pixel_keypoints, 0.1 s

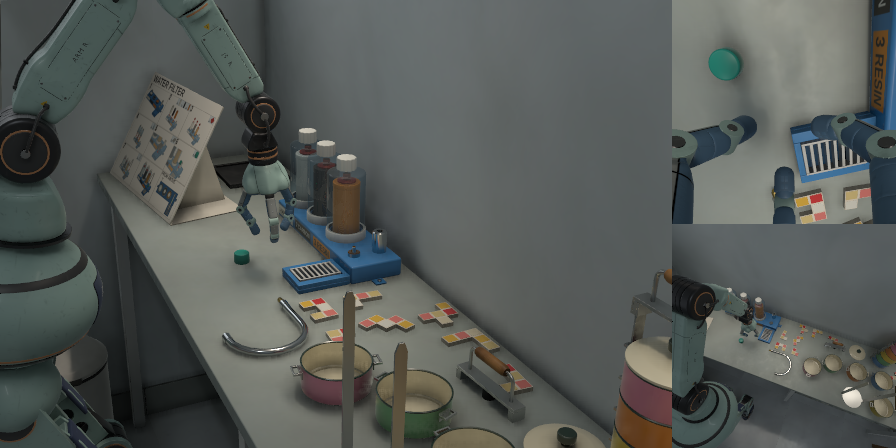R -132 11 1729, 7 91 41, 95 6 -29, 50, tips 0 -33 146, 29 16 146, -28 17 146. Base. Camera 777, 1 -92 -39

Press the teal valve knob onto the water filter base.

R420421506410499509441506502t500500500i500499500m500500500 B500500500
